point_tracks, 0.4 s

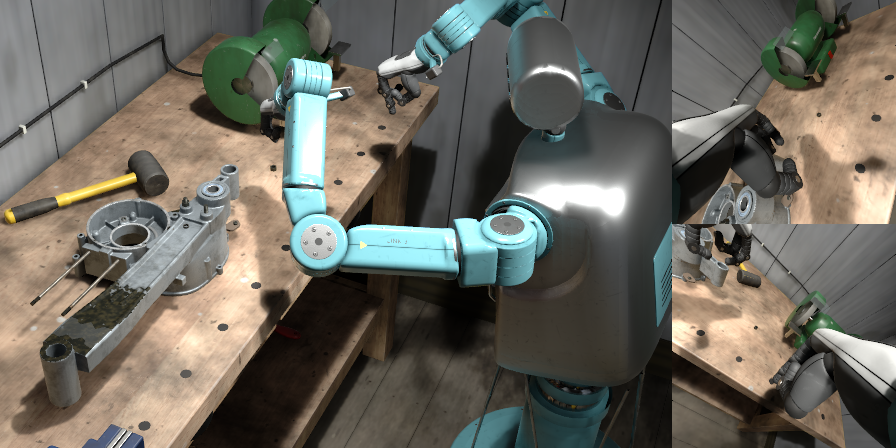R 113 -228 1876, -3 79 61, -87 -33 38, 0, tips 21 44 80, 17 47 124, 6 43 74. L -103 -141 1771, -3 80 61, 60 50 -63, 14, tips 17 -26 107, 17 -67 108, 6 -44 74. Camera 1142, 3 -79 -61
0: (397.0, 52.9, 1.802)
1: (396.9, 108.9, 1.872)
2: (387.9, 106.0, 1.880)
3: (0.021, 0.044, 0.080)
4: (0.017, 0.047, 0.124)
5: (0.006, 0.043, 0.074)
10: (279.0, 90.8, 1.699)
11: (284.8, 151.5, 1.761)
12: (274.5, 143.3, 1.782)
13: (0.017, -0.026, 0.107)
14: (0.017, -0.067, 0.108)
15: (0.006, -0.044, 0.074)

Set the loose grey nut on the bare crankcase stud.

0: (396.9, 52.9, 1.803)
1: (396.9, 109.0, 1.873)
2: (387.9, 106.1, 1.880)
4: (0.017, 0.048, 0.125)
10: (273.0, 79.2, 1.787)
11: (278.5, 137.3, 1.850)
12: (268.7, 129.4, 1.872)
13: (0.017, -0.026, 0.106)
